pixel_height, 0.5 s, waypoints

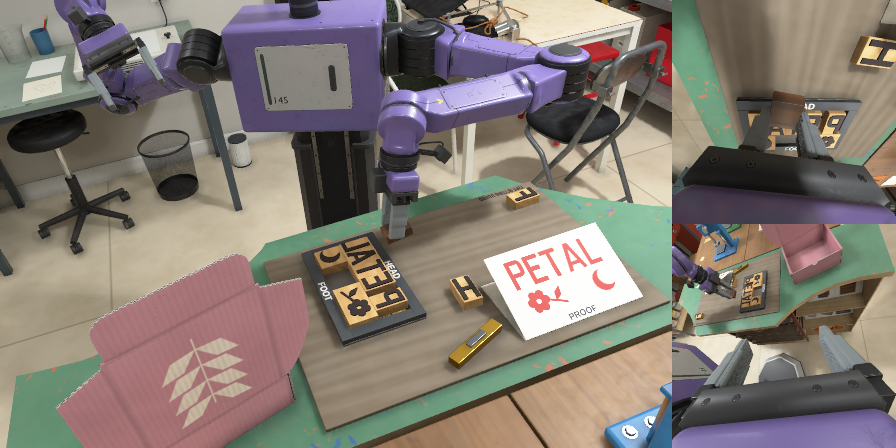R -434 419 995, 47 67 -58, -86 22 -46, 94. L 44 643 796, -12 98 -13, 21 -10 -97, 37. Base. Camera 738, -6 62 78, 100 10 0

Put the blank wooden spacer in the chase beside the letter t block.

R134089319500500500500 L338258073504487528491 B500500500
